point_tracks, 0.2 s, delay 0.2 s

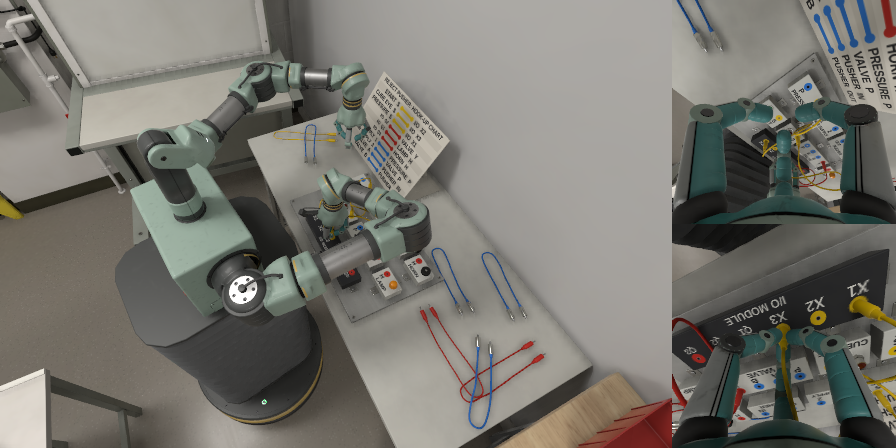R -12 27 1184, -3 57 82, 43 -74 52, 6, tips 0 -11 145, 8 6 144, -10 5 144. L 49 -284 1243, -1 57 82, 95 -26 19, 28, tips 0 22 133, 19 -11 132, -19 -11 132. Base. Camera 1044, 0 -57 -82
0: (331.9, 209.5, 1.085)
1: (329.5, 234.3, 1.177)
2: (332.9, 228.5, 1.190)
3: (0.000, -0.011, 0.145)
4: (0.008, 0.006, 0.144)
5: (-0.010, 0.005, 0.144)
10: (350.8, 111.4, 1.145)
11: (355.9, 138.7, 1.248)
12: (342.7, 141.8, 1.239)
13: (0.000, 0.022, 0.133)
14: (0.019, -0.011, 0.132)
15: (-0.019, -0.011, 0.132)
base: (0.000, 0.000, 0.000)

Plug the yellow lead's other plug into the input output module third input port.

0: (332.1, 209.6, 1.086)
1: (328.5, 236.5, 1.174)
2: (334.2, 226.8, 1.196)
3: (0.000, 0.012, 0.130)
4: (-0.020, -0.011, 0.120)
5: (0.020, -0.012, 0.120)
10: (351.1, 111.4, 1.146)
11: (356.2, 138.7, 1.249)
12: (342.8, 141.8, 1.240)
13: (0.000, 0.023, 0.133)
